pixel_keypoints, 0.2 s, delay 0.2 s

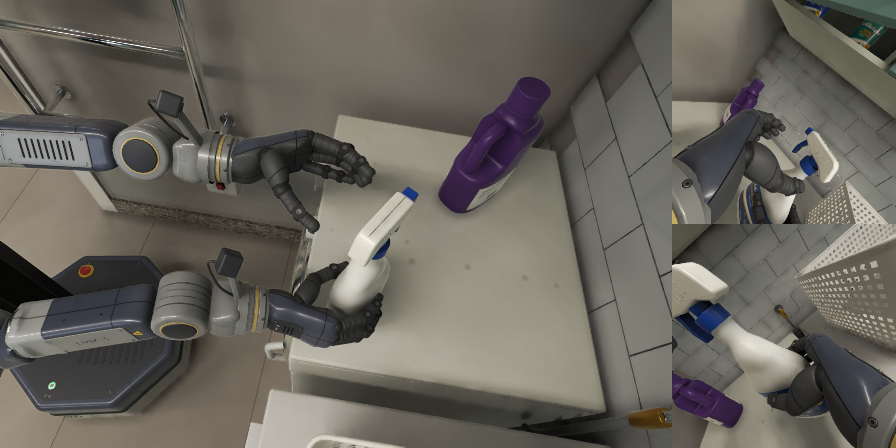R 33 90 566, 70 -38 60, 66 67 -34, 50, tips 15 13 124, 21 77 125, 4 78 125, -13 79 121, -28 79 109. L 2 -34 477, 73 67 -15, -68 65 -34, 82, tips 15 2 124, 21 -95 125, 4 -95 125, -12 -96 122, -28 -97 106. Camera 697, 9 -51 -85

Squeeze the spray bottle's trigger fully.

R459659497509571493535612502t503550482i500476494m500486497r500494499l501497500 L449391489499519498541455483t501476500i500513501m500506499r500504500l500503501
